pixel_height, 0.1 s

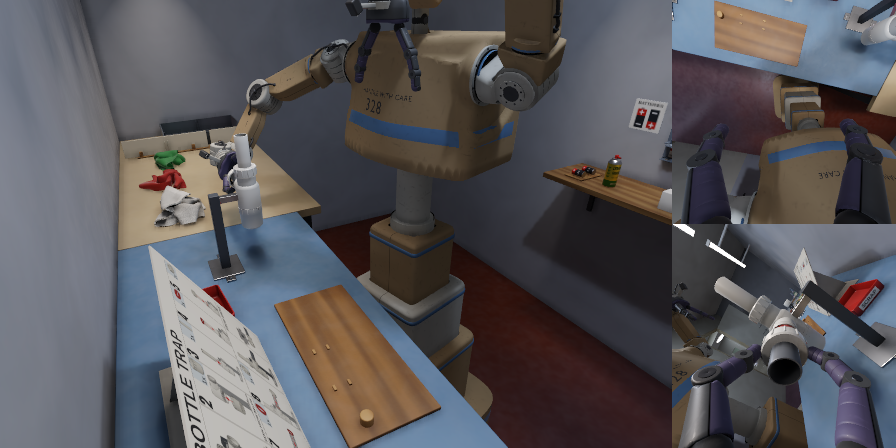R -283 401 1071, 42 -1 -91, -47 86 -22, 49, tips 0 -33 146, 0 33 146. L 90 120 822, 0 100 0, -63 0 77, 126, tips 0 75 146, 0 -74 147. Base. Camera 592, -1 46 89, 100 3 0

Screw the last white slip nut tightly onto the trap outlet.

R238178192478500546485t500521494i500470491 L385078471 B500500500
